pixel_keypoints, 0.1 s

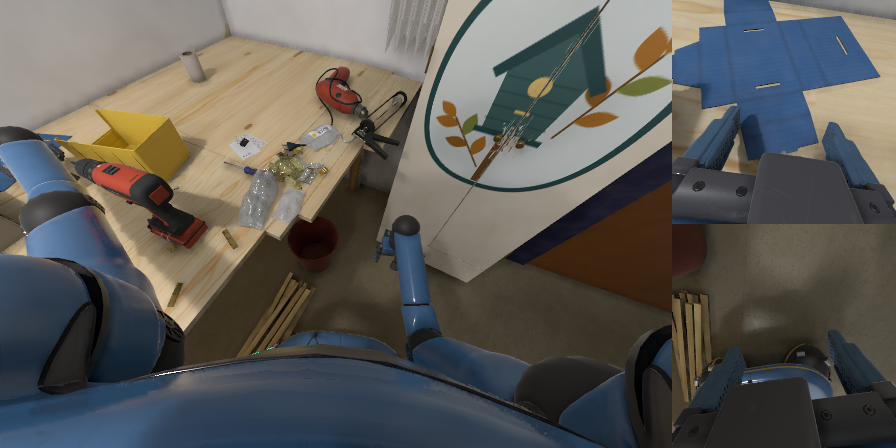R 207 134 849, 0 55 83, 99 8 -6, 94. L -887 -173 666, -72 5 69, 47 -70 54, 94. Base. Camera 1295, 0 -55 -83

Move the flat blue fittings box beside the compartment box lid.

R560528500 L197398509 B500500500
